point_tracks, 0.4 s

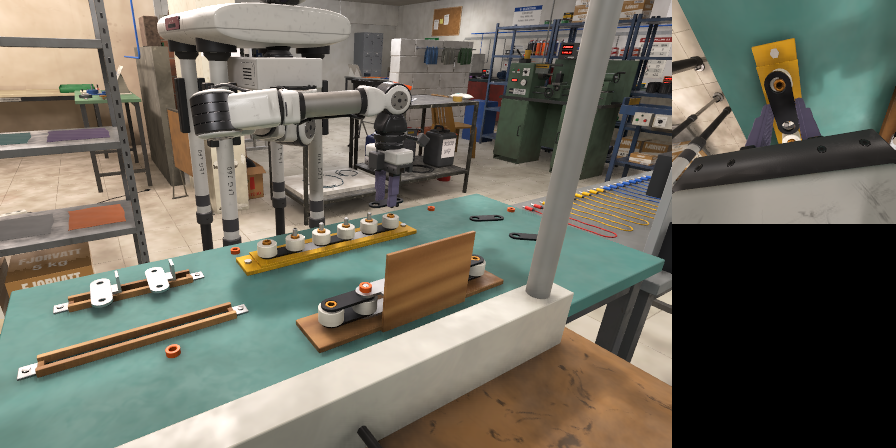R 116 -58 950, -1 93 38, 55 32 -77, 32. Base. Camera 399, 2 -92 -38
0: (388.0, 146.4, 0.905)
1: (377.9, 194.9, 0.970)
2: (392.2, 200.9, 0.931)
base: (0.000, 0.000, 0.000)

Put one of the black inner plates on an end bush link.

0: (383.2, 148.7, 0.904)
1: (377.5, 198.8, 0.958)
2: (382.6, 201.3, 0.942)
